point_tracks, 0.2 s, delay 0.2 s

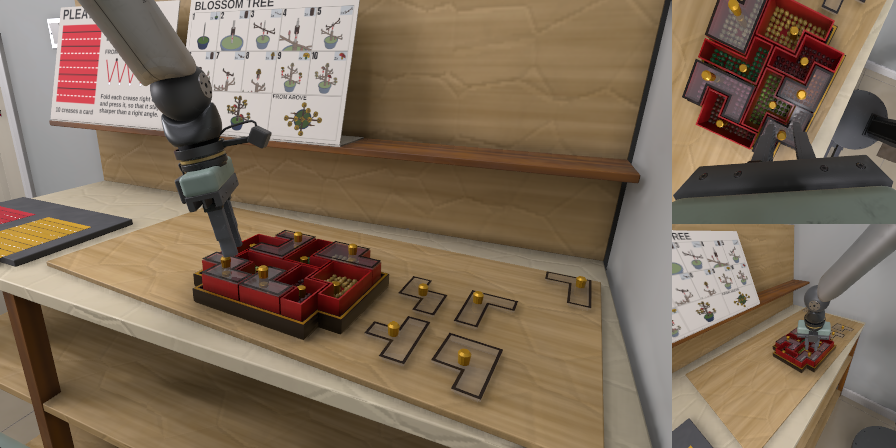R -156 29 656, 22 92 33, 2 33 -94, 24. Base. Camera 346, 1 -94 -33
0: (205.1, 165.2, 0.616)
1: (233.3, 237.3, 0.677)
2: (227.1, 248.5, 0.635)
base: (0.000, 0.000, 0.000)

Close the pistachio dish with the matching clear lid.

0: (269.2, 154.2, 0.570)
1: (285.8, 233.9, 0.631)
2: (283.1, 245.7, 0.589)
